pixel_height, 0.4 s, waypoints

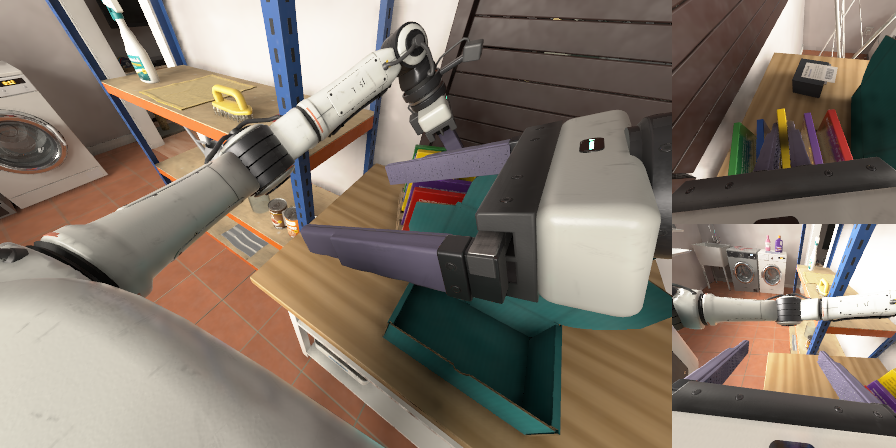R 29 148 177, -68 50 54, 64 4 77, 128. L 278 264 427, 65 75 -16, -24 0 -97, 14. Base. Camera 452, 0 72 70, 100 0 0

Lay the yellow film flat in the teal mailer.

R364200304 L439141237507485519495 B500500500
